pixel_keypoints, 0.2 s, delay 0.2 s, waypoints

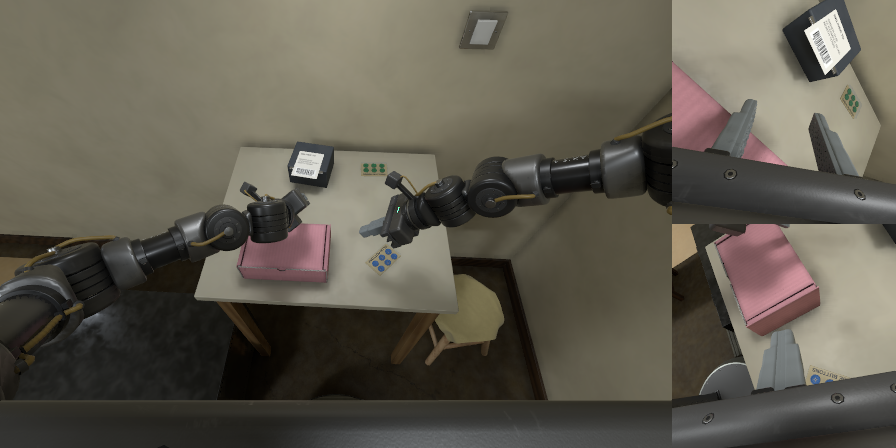R 68 16 744, -69 28 67, 31 -73 61, 0. L -107 -46 829, 11 -20 97, 78 -59 -20, 54. Base. Head 0 56. Camera 789, 0 -56 -83

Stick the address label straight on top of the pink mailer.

R573486500528516497531503502 L443468535466436522451469531 B500500499 E502495
